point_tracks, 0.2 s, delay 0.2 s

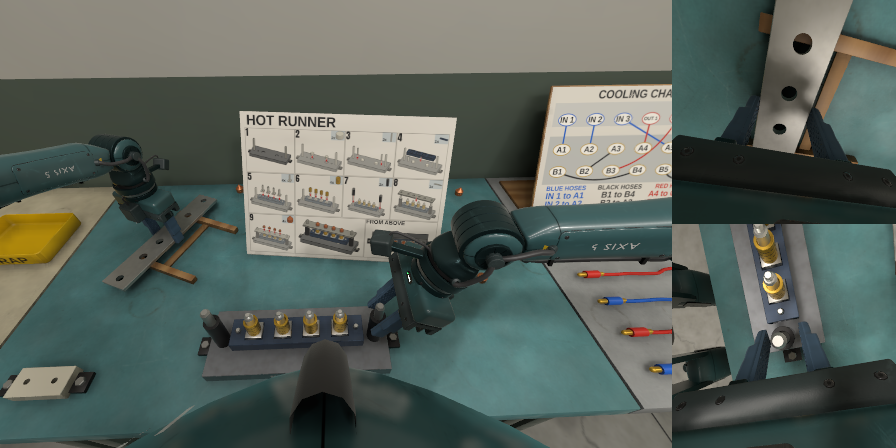R 66 144 440, -47 63 62, -4 -71 70, 35. L -390 21 650, 0 70 71, 94 25 -25, 56. Base. Camera 506, 0 -70 -71
0: (429.5, 275.5, 0.366)
1: (380.2, 332.5, 0.421)
2: (375.1, 299.4, 0.459)
10: (139.7, 191.2, 0.565)
11: (178.6, 236.4, 0.641)
12: (152.6, 227.9, 0.659)
base: (0.000, 0.000, 0.000)

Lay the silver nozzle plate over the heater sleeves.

0: (457.2, 237.1, 0.338)
1: (405.9, 307.6, 0.392)
2: (395.3, 271.7, 0.433)
10: (127.0, 190.3, 0.488)
11: (168.2, 243.2, 0.562)
12: (148.0, 230.6, 0.586)
